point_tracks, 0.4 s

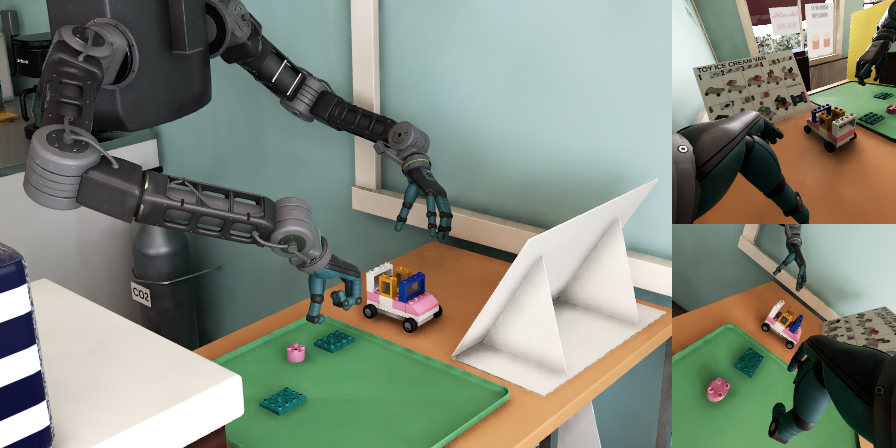R -4 161 1534, 4 95 31, 67 -26 70, 33, tips 15 14 109, 15 80 110, 7 44 74, -10 40 66. L 173 11 1906, -22 98 -4, -59 -10 80, 96, tips 15 12 123, 21 -106 124, 4 -106 126, -12 -106 122. Base. Camera 776, -3 -94 -34
0: (330.1, 250.9, 1.496)
1: (322.3, 321.6, 1.515)
2: (343.1, 311.4, 1.552)
3: (0.015, 0.014, 0.109)
4: (0.015, 0.080, 0.110)
5: (0.007, 0.044, 0.074)
6: (-0.010, 0.040, 0.066)
10: (427.8, 173.5, 1.910)
11: (398.1, 225.4, 1.952)
12: (434.4, 231.2, 1.860)
13: (0.015, 0.012, 0.123)
14: (0.021, -0.106, 0.124)
15: (0.004, -0.106, 0.126)
16: (-0.012, -0.106, 0.122)
base: (0.000, 0.000, 0.000)

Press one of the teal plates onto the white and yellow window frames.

0: (292.1, 282.2, 1.432)
1: (284.4, 355.1, 1.453)
2: (307.3, 343.3, 1.490)
3: (0.015, 0.013, 0.109)
4: (0.015, 0.080, 0.109)
5: (0.007, 0.043, 0.073)
10: (427.8, 173.6, 1.910)
11: (398.2, 225.4, 1.952)
12: (434.4, 231.3, 1.860)
16: (-0.013, -0.107, 0.122)
